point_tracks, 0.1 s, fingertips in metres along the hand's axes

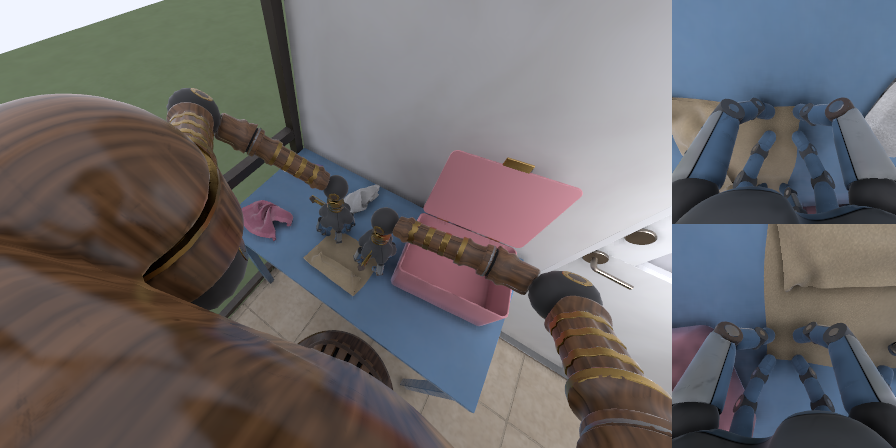R 144 142 942, 0 53 85, -17 -83 52, 43, tips 0 -32 179, 31 0 179, 0 31 179, -31 0 179. L 0 32 1011, 0 52 85, -18 -84 52, 43, tips 0 31 179, 31 0 178, 0 -31 178, -31 0 178. Base. Head 35 58. Camera 1684, 0 -53 -85
0: (376.1, 245.3, 0.841)
1: (373.8, 266.6, 0.926)
2: (369.7, 251.9, 0.959)
3 thumb: (0.000, -0.032, 0.179)
4 index: (0.031, 0.000, 0.179)
5 middle: (0.000, 0.031, 0.179)
6 ring: (-0.031, 0.000, 0.179)
10: (334.8, 214.9, 0.909)
11: (333.6, 224.4, 1.027)
12: (336.2, 237.1, 0.995)
13 thumb: (0.000, 0.031, 0.179)
14 index: (0.031, 0.000, 0.178)
15 middle: (0.000, -0.031, 0.178)
16 ring: (-0.031, 0.000, 0.178)
base: (0.000, 0.000, 0.000)
head: (0.612, 1.012)

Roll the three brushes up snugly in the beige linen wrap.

0: (376.0, 245.5, 0.842)
1: (373.5, 266.2, 0.929)
2: (369.8, 252.7, 0.959)
3 thumb: (0.000, -0.028, 0.179)
4 index: (0.028, 0.000, 0.179)
5 middle: (0.000, 0.028, 0.179)
6 ring: (-0.028, 0.000, 0.179)
10: (334.8, 215.3, 0.910)
11: (333.7, 225.1, 1.027)
12: (336.1, 236.9, 0.997)
13 thumb: (0.000, 0.028, 0.179)
14 index: (0.028, 0.000, 0.179)
15 middle: (0.000, -0.029, 0.179)
16 ring: (-0.029, 0.000, 0.179)
head: (0.611, 1.012)
